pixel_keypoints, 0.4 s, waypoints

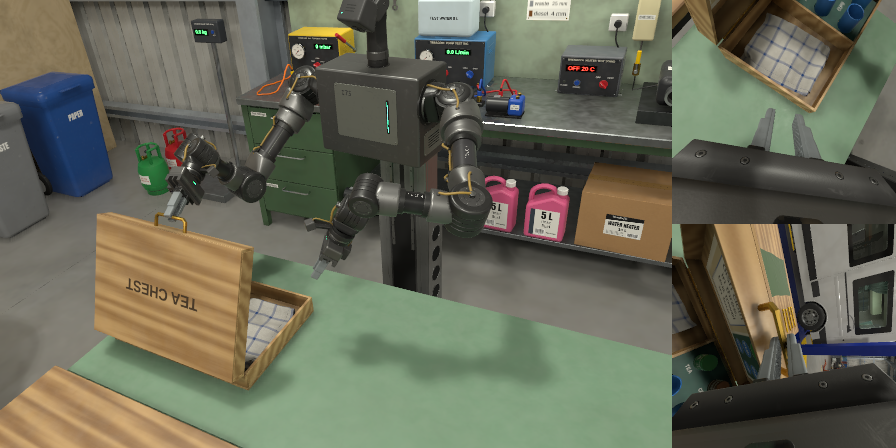R -427 -23 1432, -25 82 -52, -28 -57 -77, 10. L -50 123 1467, -45 72 52, 12 -53 84, 26. Base. Camera 1102, -9 -85 -52

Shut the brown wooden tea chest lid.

R375431554364487561361482567 L500520500481560500478575500 B500500500
